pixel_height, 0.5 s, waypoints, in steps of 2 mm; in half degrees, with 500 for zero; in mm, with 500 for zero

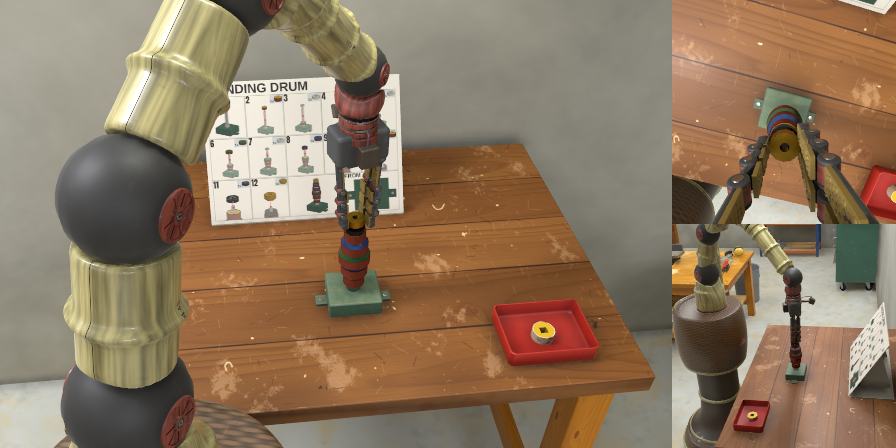R 40 772 955, 0 100 0, 91 0 40, 31. Camera 1783, 1 64 77, 100 -1 0

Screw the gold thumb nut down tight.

R355213505500566500491
